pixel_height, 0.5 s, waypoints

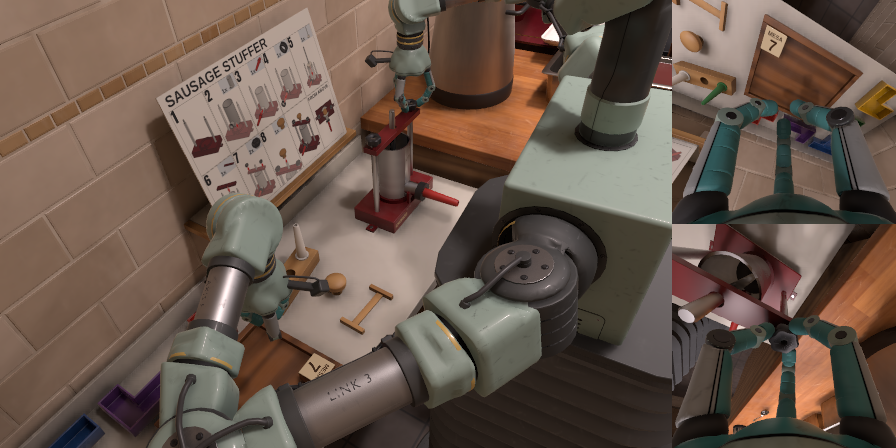R 117 663 1136, 0 100 0, 57 0 82, 26, tips 0 -21 145, 20 3 144, -14 16 145. L -173 665 506, -7 99 13, 34 15 -93, 17, tips 0 17 146, 14 -9 146, -14 -8 146. Base. Camera 921, -7 68 73, 100 10 0

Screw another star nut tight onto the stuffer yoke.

R409101261500497500505t500497500i503501500m498502500 L268320257500500500499t500499500i500500500m500500500 B500500500
